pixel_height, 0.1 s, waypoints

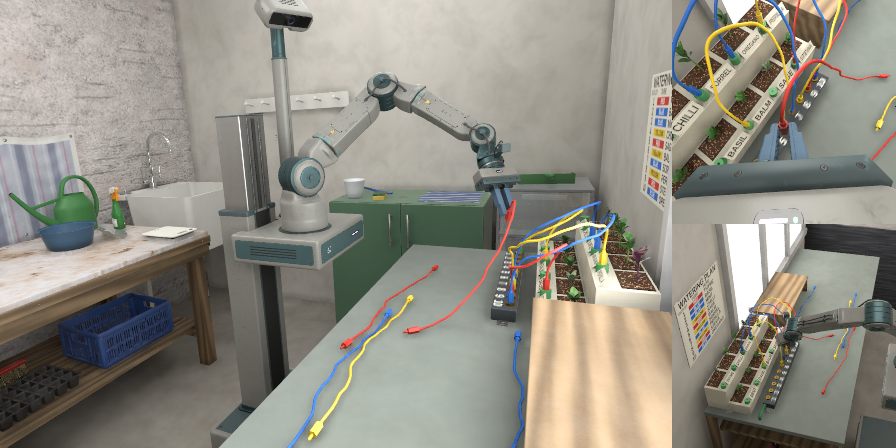R 442 263 1145, 12 83 -55, -97 -1 -23, 13. Base. Camera 472, -1 23 97, 100 6 0

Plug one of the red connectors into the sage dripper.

R528220195486488495487 B500500500
